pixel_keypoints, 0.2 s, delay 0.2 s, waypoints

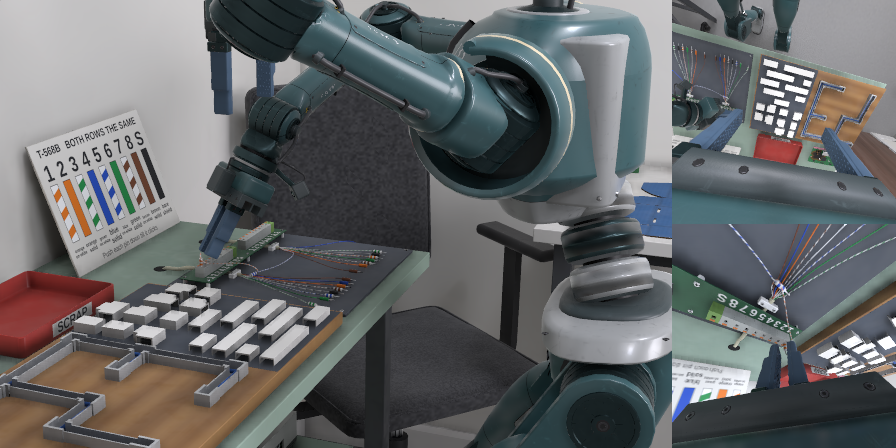R -183 34 1643, -45 89 2, 49 26 -83, 11. L -110 -156 1353, 0 96 29, -35 27 -90, 110. Base. Camera 1376, 1 -96 -29

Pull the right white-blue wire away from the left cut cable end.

R421410487388515502387524499 L407157501 B499500500
